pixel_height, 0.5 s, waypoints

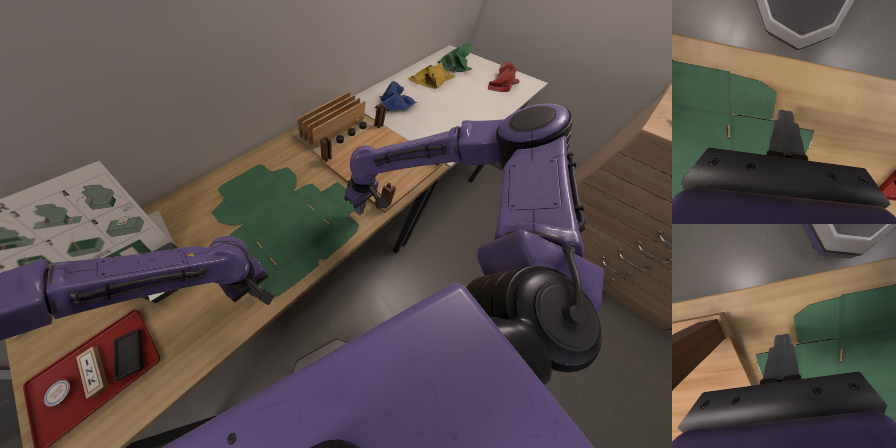R 76 651 467, 0 100 0, -74 0 -68, 0. L -218 650 197, 0 100 0, -74 0 -67, 0. Base. Camera 695, 0 84 53, 100 0 0

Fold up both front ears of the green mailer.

R358213022500500500501 L257292023500500500500 B500500500
